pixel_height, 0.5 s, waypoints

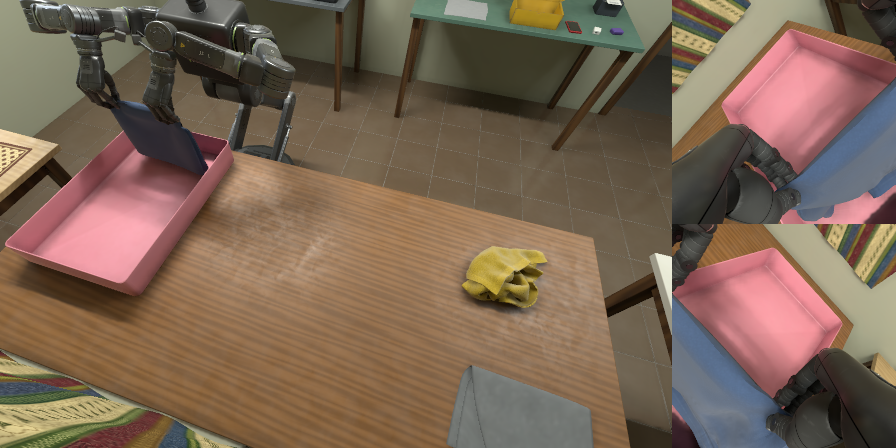R -683 632 892, 2 99 14, -9 14 -99, 2, tips 17 34 125, 21 52 126, 3 51 126, -13 48 122, -27 49 109. L -495 631 831, 7 99 13, 48 -14 86, 4, tips 17 -36 125, 22 -55 127, 6 -54 128, -12 -47 122, -28 -49 109. Base. Camera 870, 2 82 57, 100 -2 0

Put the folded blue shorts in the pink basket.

R109165094513500499498t505546474i496472485m503485492r500499500l499501500 L162180095511500494496t505454473i496529485m500518490r500500500l500500500 B500500500
